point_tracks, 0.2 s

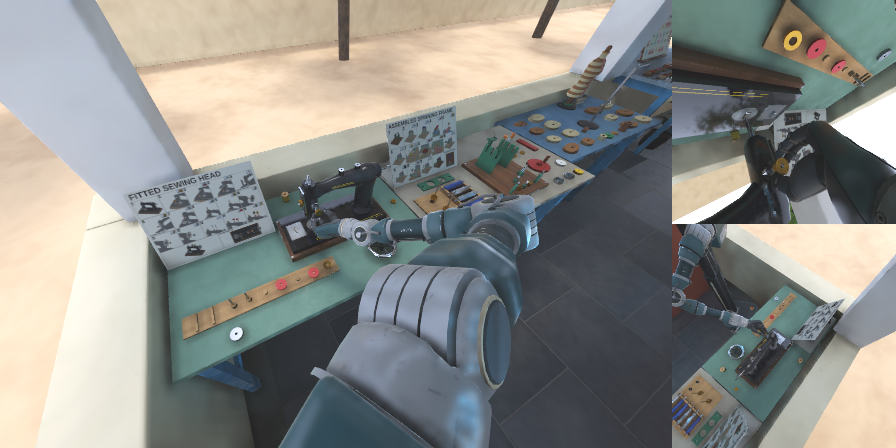R -58 -36 825, -45 -69 57, -66 69 31, 18, tips 15 29 124, 24 60 125, 7 63 126, -10 43 56, -22 42 51. Base. Head -57 50. Camera 796, 0 -64 -77
0: (333.9, 237.6, 0.757)
1: (322.0, 209.0, 0.819)
2: (315.1, 216.6, 0.831)
3: (0.015, 0.029, 0.124)
4: (0.024, 0.060, 0.125)
5: (0.007, 0.063, 0.126)
6: (-0.010, 0.043, 0.056)
7: (-0.022, 0.042, 0.051)
base: (0.000, 0.000, 0.000)
head: (-0.990, 0.875)

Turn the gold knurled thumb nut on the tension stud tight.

0: (333.4, 237.7, 0.756)
1: (320.6, 210.8, 0.822)
2: (315.9, 214.9, 0.826)
3: (0.016, 0.045, 0.119)
4: (0.022, 0.051, 0.122)
5: (0.006, 0.051, 0.120)
7: (-0.021, 0.042, 0.051)
